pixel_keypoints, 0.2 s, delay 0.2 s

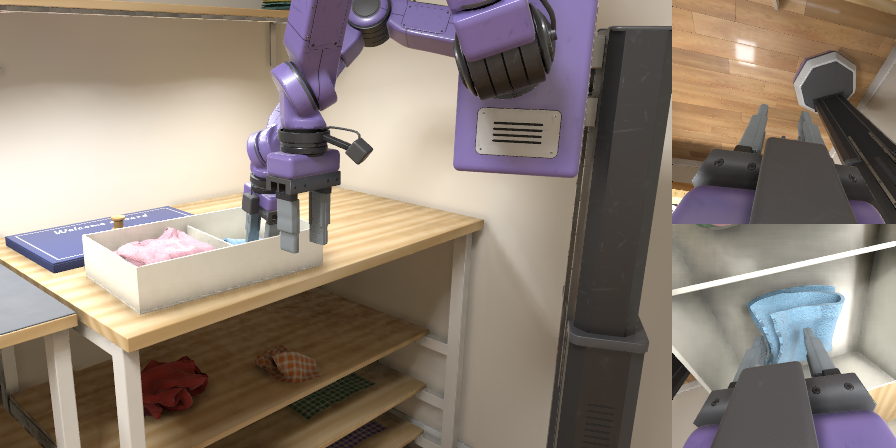R -157 40 1361, -14 91 40, -64 -39 66, 54. L -44 21 903, -1 96 27, 69 -19 70, 45. Base. Camera 455, 1 -96 -27

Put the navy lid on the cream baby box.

R430444498437535495417515496 L467393500 B500500500
